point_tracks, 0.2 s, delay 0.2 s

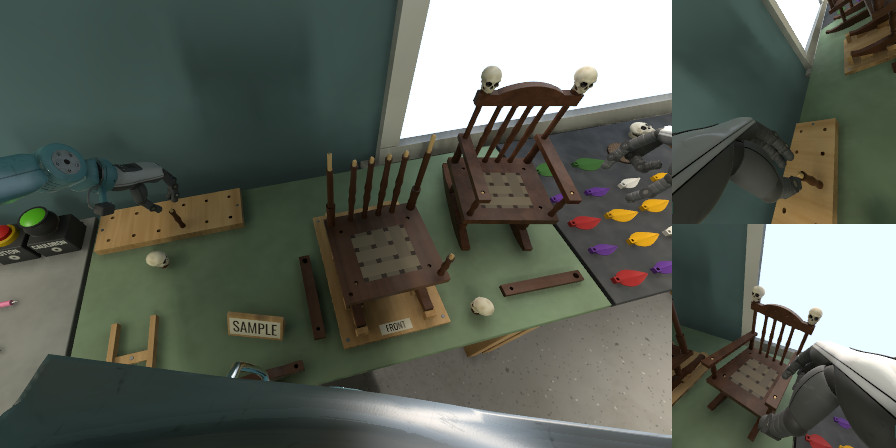R 497 -79 544, -42 53 74, -7 -83 55, 39, tips 15 9 124, 15 84 125, 6 44 75. L -394 -51 718, 0 55 84, -53 71 -47, 23, tips 15 -28 124, 24 -66 126, 6 -66 125. Base. Camera 1459, 0 -55 -84
0: (711.9, 125.4, 0.455)
1: (631.4, 190.9, 0.527)
2: (611.8, 165.2, 0.560)
3: (0.015, 0.009, 0.124)
4: (0.015, 0.084, 0.125)
5: (0.006, 0.044, 0.075)
10: (135.3, 163.8, 0.618)
11: (155.7, 207.3, 0.708)
12: (170.4, 194.5, 0.728)
13: (0.015, -0.028, 0.124)
14: (0.024, -0.066, 0.126)
15: (0.006, -0.066, 0.125)
base: (0.000, 0.000, 0.000)

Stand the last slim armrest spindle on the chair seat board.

0: (711.8, 125.4, 0.456)
1: (631.3, 190.9, 0.528)
2: (611.7, 165.2, 0.560)
4: (0.015, 0.083, 0.125)
10: (142.5, 173.1, 0.641)
11: (161.3, 214.0, 0.732)
12: (175.4, 201.5, 0.752)
15: (0.007, -0.066, 0.125)
